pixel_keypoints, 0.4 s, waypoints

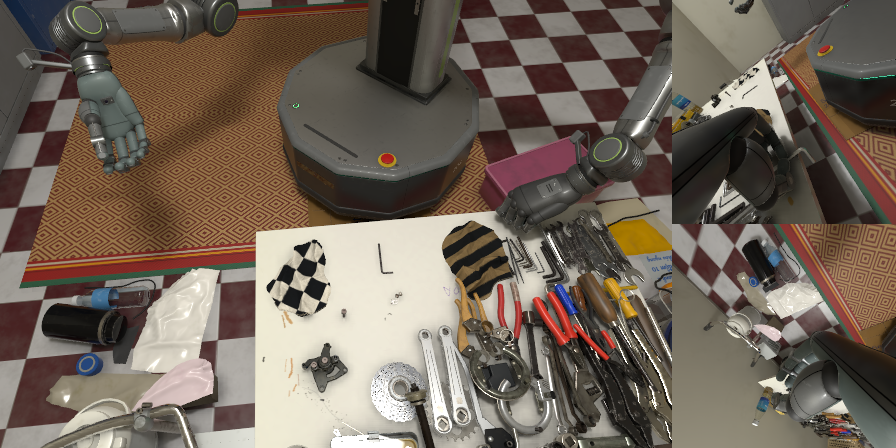R -407 -115 751, 35 80 -49, 1 52 85, 18, tips 18 38 148, 25 74 149, 5 73 149, -15 75 145, -33 77 130. L 416 -10 979, 1 52 85, 99 -14 8, 0, tips 21 -47 127, 23 -63 129, 8 -52 79, -12 -48 71, -26 -48 64. Camera 830, -1 -52 -85

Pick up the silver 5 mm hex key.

R267335500i500500500m500500500r500500500l500501500 L699442490683487491675489491t501491495i502509495m500499497r500499497l500499497
